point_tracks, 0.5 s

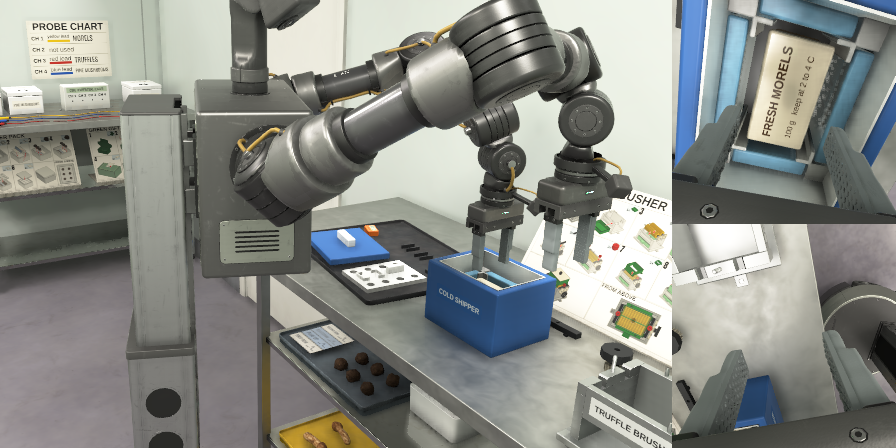R 337 50 1034, -3 95 32, -85 15 -51, 56. L 309 72 1406, -3 94 33, -83 16 -53, 63. Base. Camera 666, 3 -95 -32
0: (576.3, 177.8, 0.995)
1: (582.2, 252.4, 1.053)
2: (546.8, 261.5, 1.014)
10: (495.9, 201.7, 1.367)
11: (474.7, 263.1, 1.385)
12: (504.4, 255.2, 1.428)
base: (0.000, 0.000, 0.000)

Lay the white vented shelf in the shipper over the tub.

0: (576.0, 177.4, 0.996)
1: (582.0, 252.0, 1.054)
2: (546.6, 261.1, 1.015)
10: (464.7, 176.0, 1.447)
11: (455.1, 236.4, 1.454)
12: (464.2, 226.0, 1.517)
